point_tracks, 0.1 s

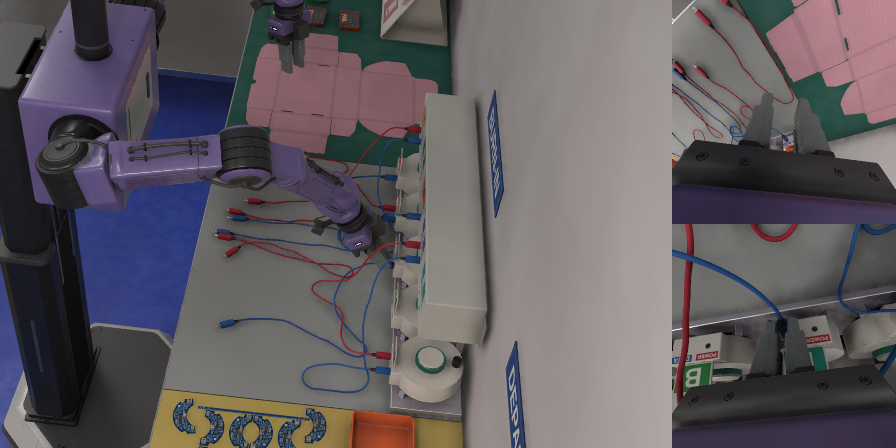R 101 76 2040, 49 65 58, 7 -69 72, 11. L -99 -368 2223, 4 79 61, 69 -46 56, 27. Base. Camera 2329, 9 -71 -70
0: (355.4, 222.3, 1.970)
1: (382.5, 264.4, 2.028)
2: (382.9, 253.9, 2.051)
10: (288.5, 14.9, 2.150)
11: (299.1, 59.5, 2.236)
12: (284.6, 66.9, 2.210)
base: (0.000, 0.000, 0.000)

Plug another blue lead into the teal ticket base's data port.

0: (355.5, 222.5, 1.971)
1: (382.9, 267.1, 2.023)
2: (383.5, 251.5, 2.056)
10: (289.5, 15.3, 2.151)
11: (300.0, 59.8, 2.237)
12: (285.4, 67.3, 2.210)
